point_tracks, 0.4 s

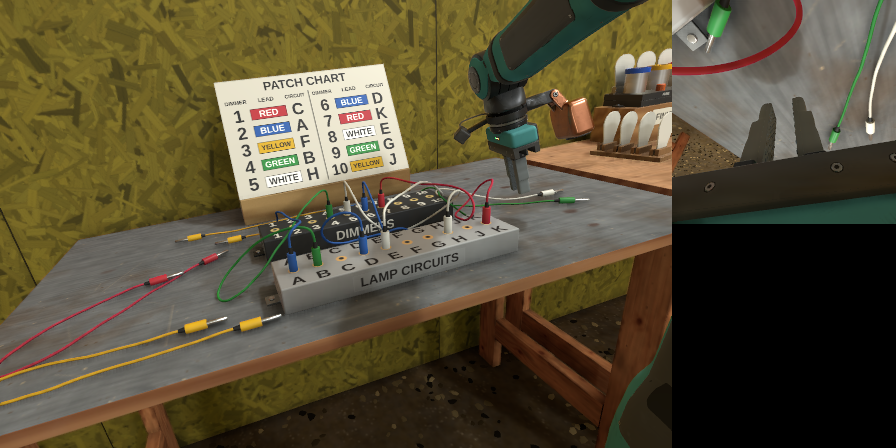R 366 -77 730, 34 88 34, -3 -35 94, 19. Camera 312, -11 -92 -36
0: (507.6, 126.1, 0.689)
1: (523.5, 186.7, 0.712)
2: (513.9, 181.8, 0.748)

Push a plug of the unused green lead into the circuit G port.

0: (494.4, 129.4, 0.690)
1: (517.2, 187.2, 0.711)
2: (507.9, 182.2, 0.747)
